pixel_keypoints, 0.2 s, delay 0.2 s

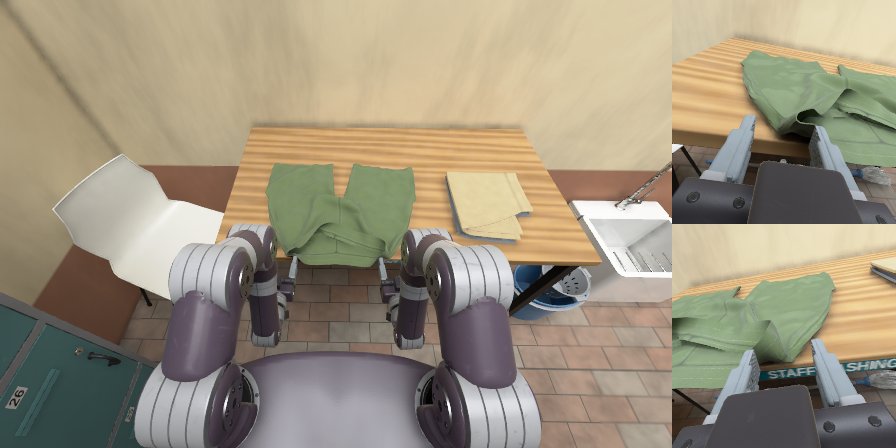R 170 118 882, -5 -71 70, 100 -5 3, 57. L -159 113 885, 6 -72 69, 100 6 -4, 59. Base. Camera 1609, 0 -60 -80

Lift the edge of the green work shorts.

R569587434544547465573545465 L433584435458544466428543465 B500500500
